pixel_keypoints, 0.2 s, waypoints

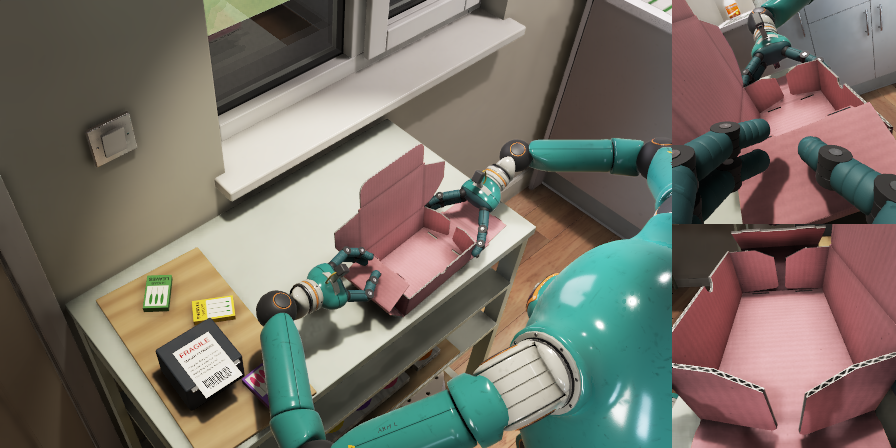R 243 15 1589, -68 72 -16, -69 -55 47, 126, tips 0 -80 142, 12 81 142, -12 78 144. L 65 86 1437, 73 -29 62, 52 83 -22, 18, tips 0 18 145, 12 -17 146, -12 -17 146. Base. Camera 1242, 2 -66 -75

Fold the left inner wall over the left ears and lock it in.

R645452500633535503587485498t500518507i500485507m500486505 L483598496533584499524554497t500501500i500499500m500499500 B500500500
